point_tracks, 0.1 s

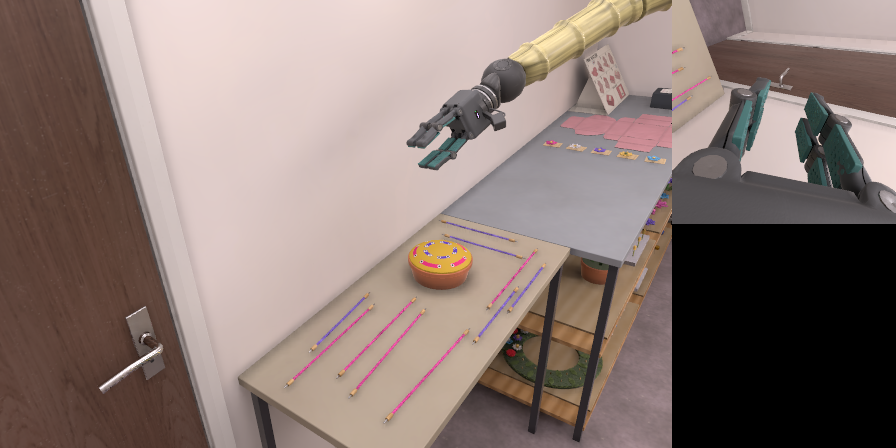R 175 -140 985, -72 65 -25, -51 -73 -45, 40. Base. Camera 847, -8 -88 -48
0: (466.9, 112.6, 1.015)
1: (432.7, 162.3, 0.999)
2: (419.4, 137.4, 0.971)
base: (0.000, 0.000, 0.000)

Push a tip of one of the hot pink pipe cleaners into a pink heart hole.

0: (457.7, 114.3, 1.003)
1: (417.5, 160.6, 0.989)
2: (403.3, 133.7, 0.970)
